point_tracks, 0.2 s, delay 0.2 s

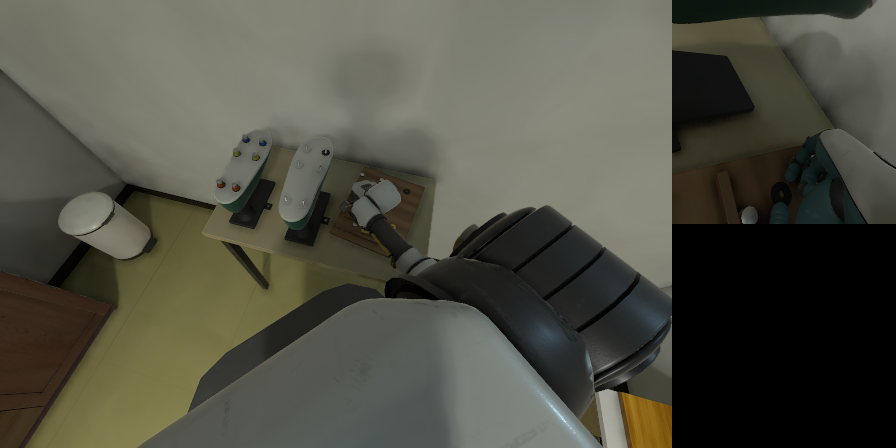R 78 -61 921, 0 47 88, -30 -84 45, 12, tips 17 27 107, 17 66 108, 6 43 74, -10 40 66, -22 39 60. Base. Head -33 61. Camera 786, 0 -48 -88
0: (360.9, 183.6, 0.815)
1: (359.5, 208.8, 0.913)
2: (356.2, 201.1, 0.928)
3: (0.017, 0.027, 0.107)
4: (0.017, 0.066, 0.108)
5: (0.006, 0.043, 0.074)
6: (-0.010, 0.040, 0.066)
7: (-0.022, 0.039, 0.060)
base: (0.000, 0.000, 0.000)
head: (-0.576, 1.067)

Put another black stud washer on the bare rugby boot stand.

0: (360.8, 184.0, 0.816)
1: (359.1, 208.4, 0.916)
2: (356.5, 202.1, 0.927)
3: (0.017, 0.031, 0.107)
4: (0.018, 0.059, 0.108)
7: (-0.021, 0.039, 0.059)
